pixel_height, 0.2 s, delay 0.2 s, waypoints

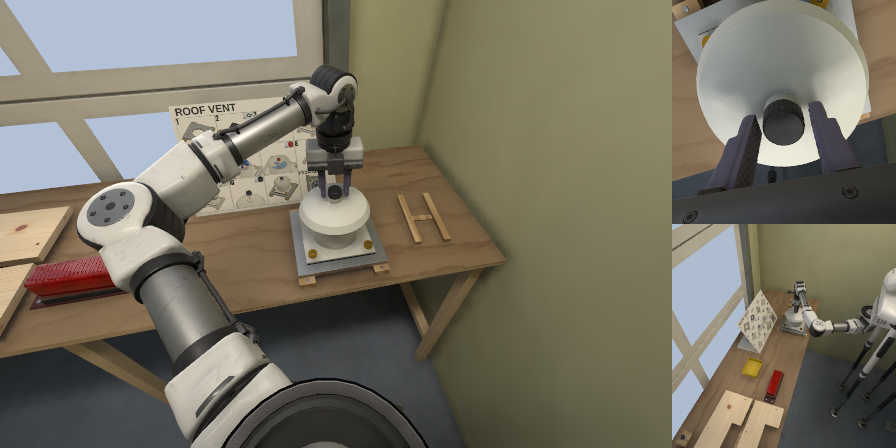R -3 425 502, 1 100 0, 100 -1 8, 40. Base. Camera 606, 0 73 68, 100 0 0

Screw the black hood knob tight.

R334189181499426500460 B500500500
